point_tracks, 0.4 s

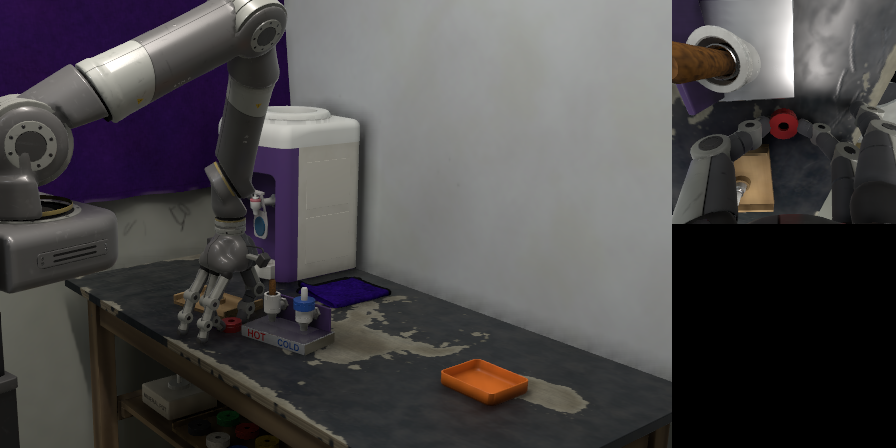R -207 186 1787, -2 97 24, -69 16 -71, 32, tips 0 -29 175, 30 94 176, 0 26 178, -30 94 177. Base. Camera 635, 2 -97 -24
0: (229.6, 258.5, 1.759)
1: (240.1, 313.9, 1.806)
2: (219.7, 319.9, 1.769)
3: (0.000, -0.029, 0.175)
4: (0.030, 0.094, 0.176)
5: (0.000, 0.026, 0.178)
6: (-0.030, 0.094, 0.177)
base: (0.000, 0.000, 0.000)

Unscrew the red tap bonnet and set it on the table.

0: (229.6, 256.7, 1.758)
1: (240.8, 312.0, 1.806)
2: (219.1, 318.4, 1.767)
3: (0.000, -0.032, 0.175)
5: (0.000, 0.029, 0.178)
